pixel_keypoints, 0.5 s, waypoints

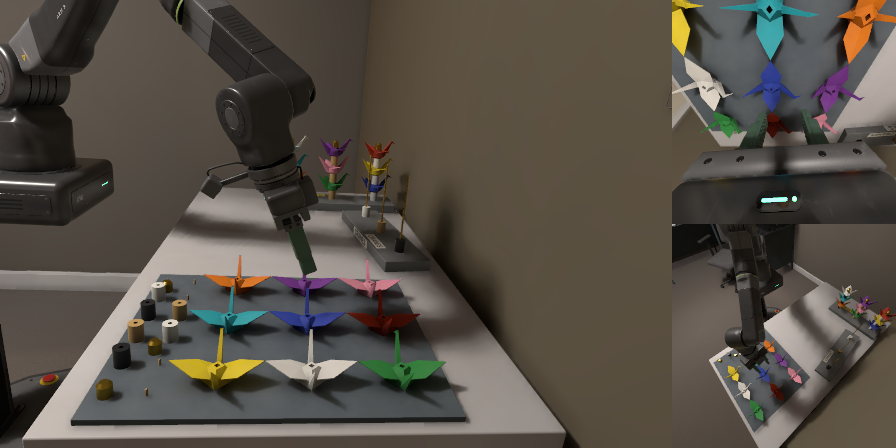R -47 49 700, 27 89 38, -24 -32 92, 48. Base. Camera 381, 7 -95 -31

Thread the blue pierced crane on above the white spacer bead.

R427468488457595478456565482 B500500500
